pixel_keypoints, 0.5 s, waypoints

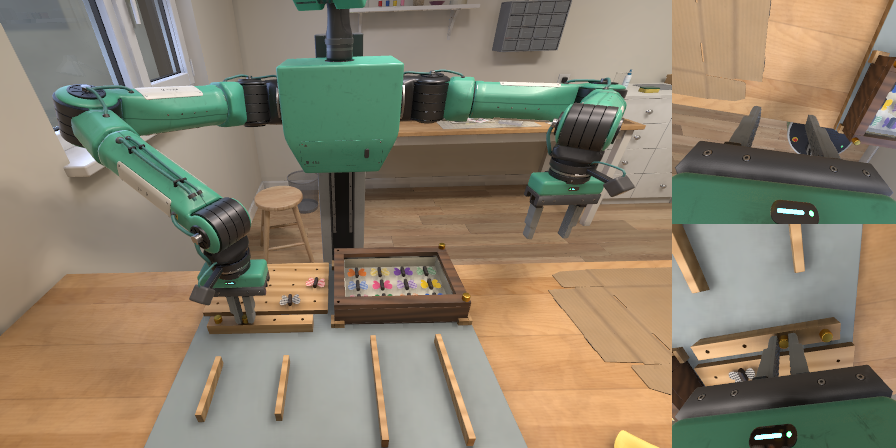R -176 177 618, 3 85 53, -100 3 1, 13. L 424 15 641, 3 84 54, -100 3 2, 60. Base. Camera 528, -3 -85 -53

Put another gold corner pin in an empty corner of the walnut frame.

R393538468412614471401614471 L729428500 B500500500
